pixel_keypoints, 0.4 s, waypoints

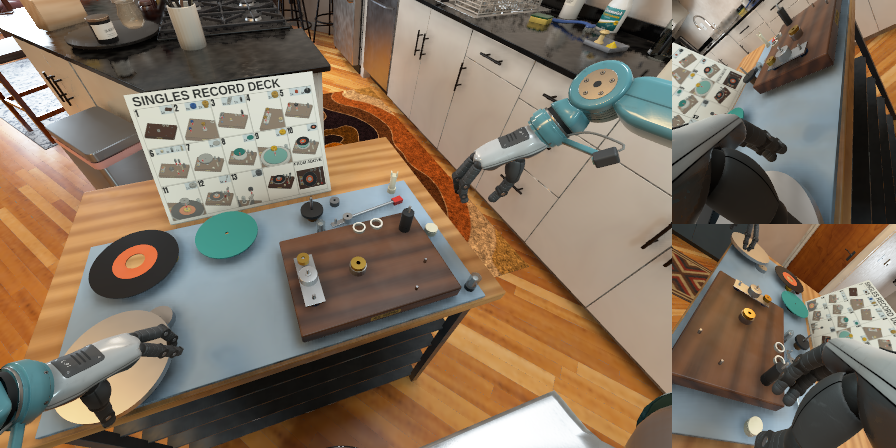R 275 -55 566, 0 67 75, -99 -10 9, 38, tips 15 21 124, 24 74 125, 6 73 126. L -290 234 444, 0 66 75, -50 65 -57, 96, tips 15 10 124, 24 -102 125, 6 -104 125. Base. Head -18 49. Camera 560, 0 -66 -75

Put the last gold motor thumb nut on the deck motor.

R668374500655457500628453500t500500500i500500500m500500500 L262695512273792509340683509t500500500i500498500m500500500 B500500500
